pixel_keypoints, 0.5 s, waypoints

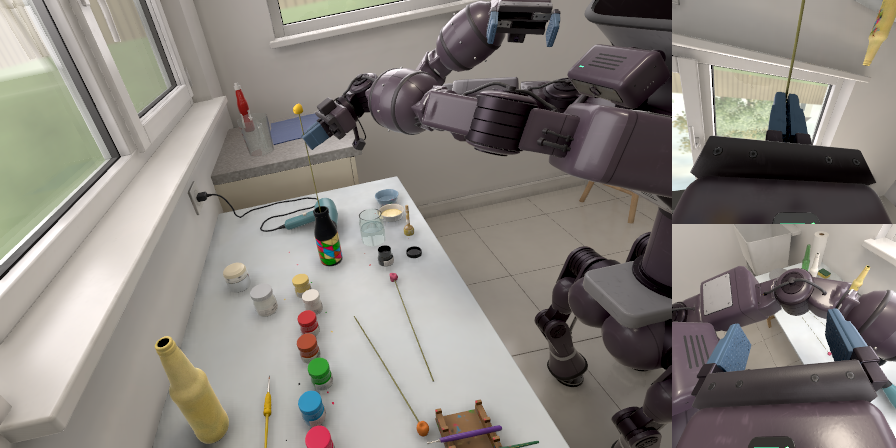R 350 -360 732, -27 76 -59, -96 -16 23, 94. L -60 -196 907, -78 62 2, 34 45 -83, 2. Camera 648, -17 -84 -52

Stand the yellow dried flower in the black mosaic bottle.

R683173500 L511379537477433551475430543
